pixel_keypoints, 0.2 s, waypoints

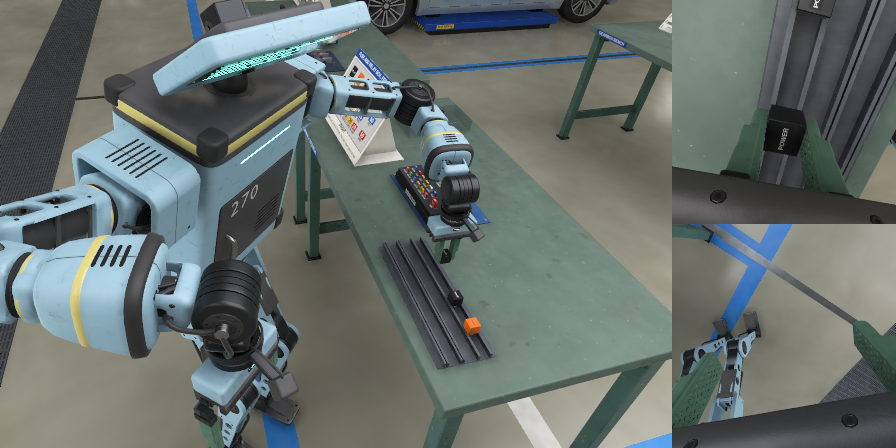R -126 245 670, -4 77 64, -47 55 -69, 110. L 282 81 1273, -3 77 63, -97 14 -22, 28. Base. Camera 952, 4 -77 -64

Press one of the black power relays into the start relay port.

R399686500 L616464510603519512611518508 B500500500
